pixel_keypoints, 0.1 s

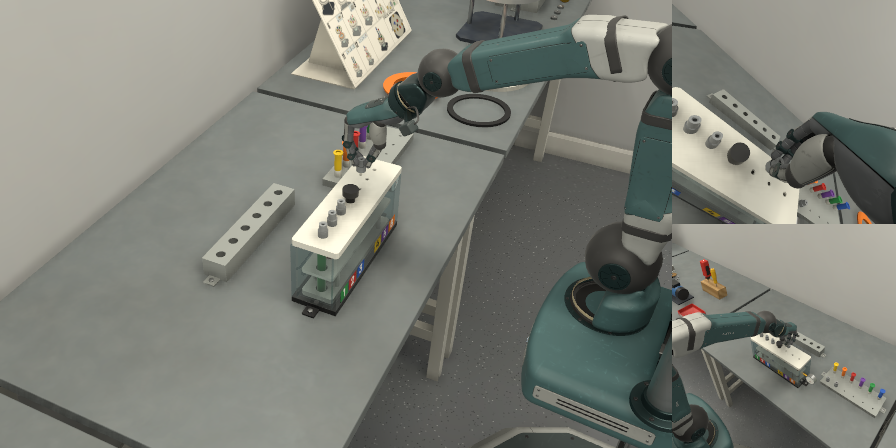R 47 -117 1343, -7 76 65, -86 -38 34, 4, tips 15 37 124, 24 55 125, 7 56 125. Base. Camera 938, 2 -79 -62

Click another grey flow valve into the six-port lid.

R530331503528418503518413501t501515495i498492497m499493497 B500500500
